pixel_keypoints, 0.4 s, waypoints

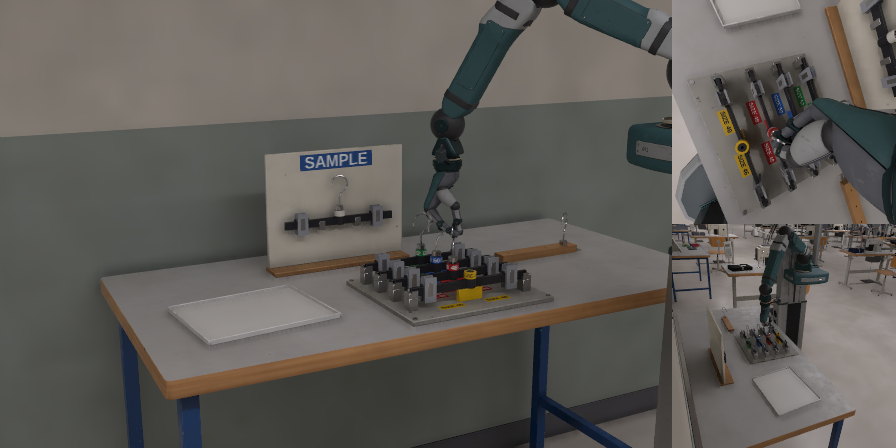R 269 15 1828, 50 85 -17, -63 49 60, 0, tips 15 43 122, 23 49 124, 4 49 123. Base. Camera 593, -1 -97 -23

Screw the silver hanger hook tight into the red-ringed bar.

R611437514616506498615512501t503513494i497488495m500498499 B500500500
